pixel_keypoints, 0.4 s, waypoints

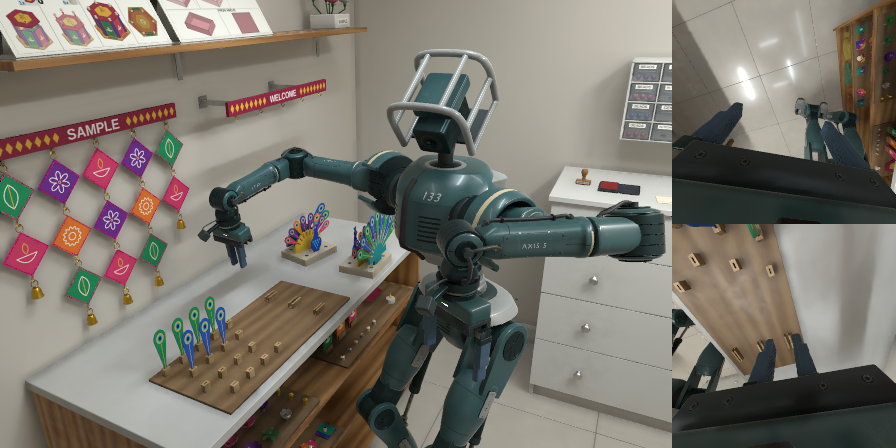R -287 112 1577, 11 87 49, -83 -18 52, 24. L 200 223 911, 3 93 37, -51 -30 80, 110. Base. Camera 1632, -3 -93 -37

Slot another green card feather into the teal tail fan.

R359540422377594430365589429 L619601499 B500500500
